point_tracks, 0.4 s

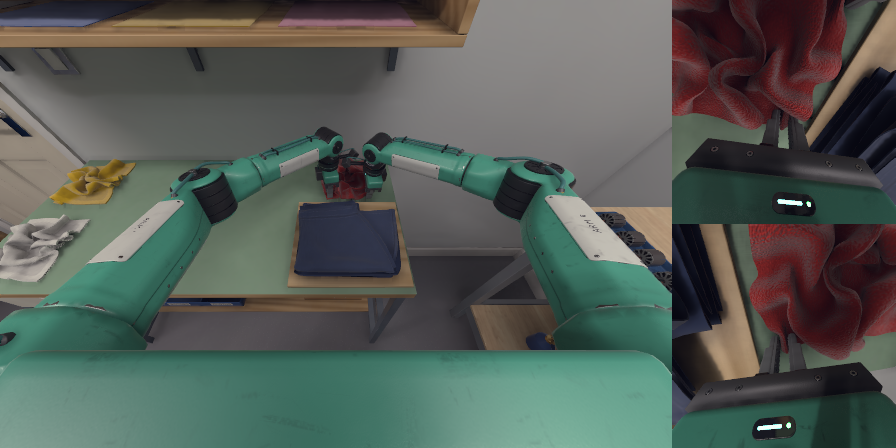R 121 -115 834, -1 50 86, -8 -86 50, 13. L -25 -117 833, 0 61 79, 21 77 -60, 13. Base. Head 0 52. Camera 1422, 0 -61 -79
0: (372.5, 169.2, 0.730)
1: (368.2, 195.7, 0.825)
2: (366.9, 188.6, 0.842)
10: (327.7, 165.3, 0.739)
11: (329.3, 194.7, 0.824)
12: (327.5, 188.6, 0.843)
base: (0.000, 0.000, 0.000)
head: (0.000, 0.908)

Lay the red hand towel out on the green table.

0: (372.1, 168.8, 0.734)
1: (367.8, 194.1, 0.832)
2: (366.8, 188.6, 0.845)
10: (327.2, 165.0, 0.745)
11: (328.7, 193.6, 0.832)
12: (327.3, 188.9, 0.847)
